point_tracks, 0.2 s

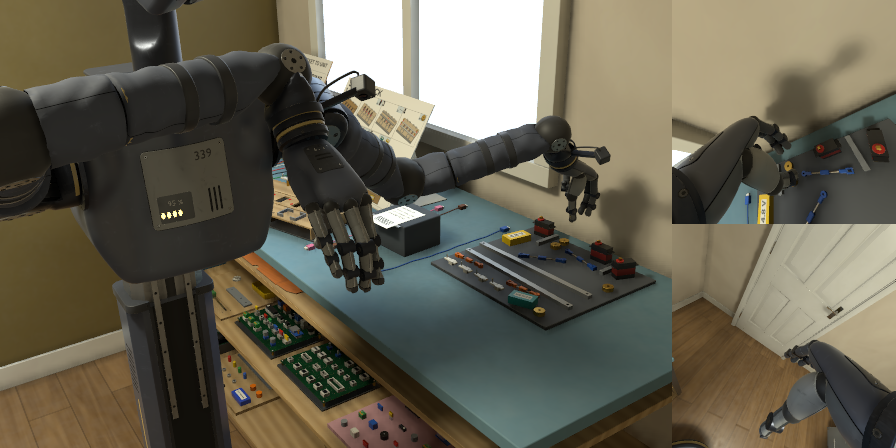R 11 38 859, 5 92 40, 50 32 -80, 96, tips 15 -12 123, 21 106 124, 4 106 125, -13 107 122, -28 104 102. L 519 -25 1597, 4 91 40, -75 30 -60, 30, tips 15 -24 125, 24 -70 125, 7 -69 125, -10 -40 66, -21 -39 59. Base. Camera 1544, -5 -92 -40
0: (339.5, 156.7, 0.811)
1: (319.7, 239.1, 0.905)
2: (371.7, 275.1, 0.812)
3: (0.015, -0.012, 0.123)
4: (0.021, 0.106, 0.124)
5: (0.004, 0.106, 0.125)
6: (-0.013, 0.107, 0.122)
7: (-0.028, 0.104, 0.102)
10: (583.4, 158.1, 1.548)
11: (571.5, 214.8, 1.582)
12: (584.5, 208.0, 1.612)
13: (0.015, -0.024, 0.125)
14: (0.024, -0.070, 0.125)
15: (0.007, -0.069, 0.125)
16: (-0.010, -0.040, 0.066)
17: (-0.021, -0.039, 0.059)
base: (0.000, 0.000, 0.000)

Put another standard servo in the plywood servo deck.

10: (601.8, 168.3, 1.532)
11: (588.8, 225.2, 1.567)
12: (603.9, 218.8, 1.593)
15: (0.006, -0.069, 0.125)
16: (-0.010, -0.041, 0.066)
